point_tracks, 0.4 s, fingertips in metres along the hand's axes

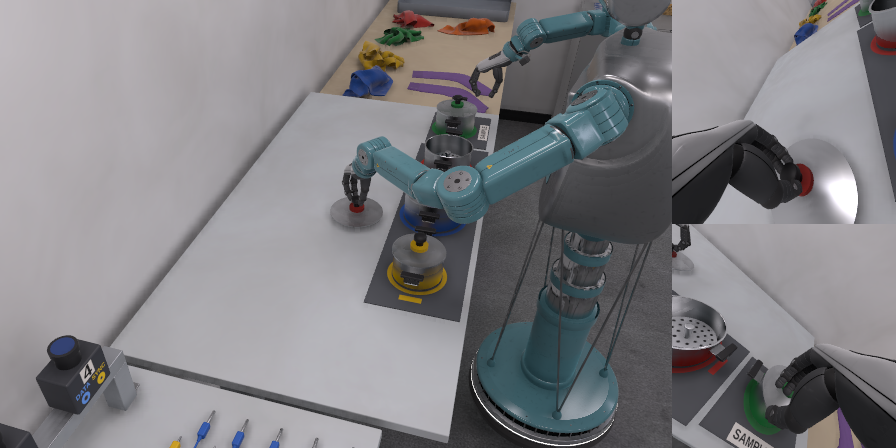R 472 -416 1844, 0 80 60, -93 -22 29, 26, tips 15 26 124, 21 67 125, 4 67 125. L 57 -71 1584, 0 81 59, 47 52 -71, 21, tips 16 -28 124, 21 -64 125, 4 -63 125. Base. Camera 1796, 0 -80 -60
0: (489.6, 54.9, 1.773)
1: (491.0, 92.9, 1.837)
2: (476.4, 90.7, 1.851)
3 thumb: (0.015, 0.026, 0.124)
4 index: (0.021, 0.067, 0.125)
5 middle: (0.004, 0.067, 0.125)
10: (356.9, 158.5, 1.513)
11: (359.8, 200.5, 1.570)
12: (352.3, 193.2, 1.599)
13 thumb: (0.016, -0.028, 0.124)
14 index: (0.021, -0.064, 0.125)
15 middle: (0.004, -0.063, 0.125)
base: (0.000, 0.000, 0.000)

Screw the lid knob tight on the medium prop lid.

0: (489.4, 55.0, 1.773)
1: (490.9, 92.9, 1.837)
2: (476.2, 90.8, 1.851)
10: (356.3, 159.8, 1.514)
11: (354.9, 200.6, 1.575)
12: (356.1, 195.2, 1.596)
13 thumb: (0.017, -0.053, 0.115)
14 index: (0.020, -0.048, 0.119)
15 middle: (0.005, -0.055, 0.122)
